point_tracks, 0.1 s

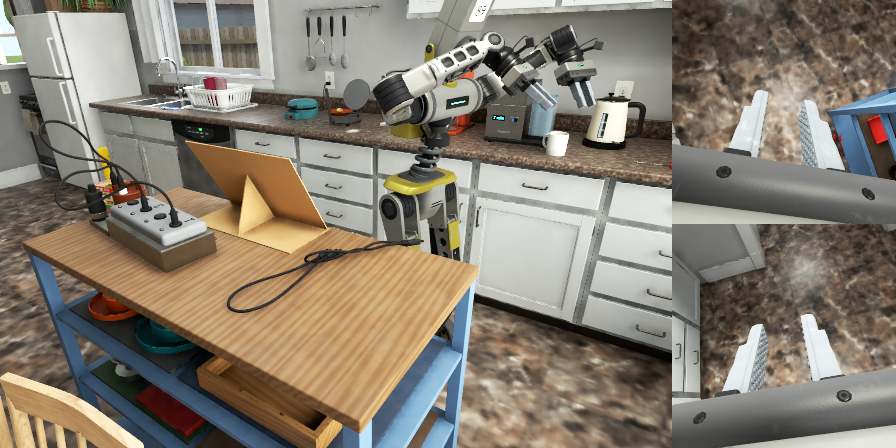R 531 -300 1090, 65 74 -18, -60 35 -72, 31. L 730 -354 1275, 26 96 -12, -91 20 -36, 29. Base. Camera 1471, -3 -91 -41
0: (513.0, 70.1, 1.112)
1: (550.2, 101.1, 1.108)
2: (545.0, 104.3, 1.072)
10: (571.7, 64.3, 1.290)
11: (579.2, 102.6, 1.266)
12: (591.0, 101.0, 1.284)
base: (0.000, 0.000, 0.000)

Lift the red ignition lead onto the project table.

0: (514.6, 72.3, 1.115)
1: (551.2, 103.2, 1.117)
2: (546.8, 107.1, 1.080)
10: (571.8, 64.3, 1.290)
11: (579.3, 102.7, 1.266)
12: (591.1, 101.0, 1.284)
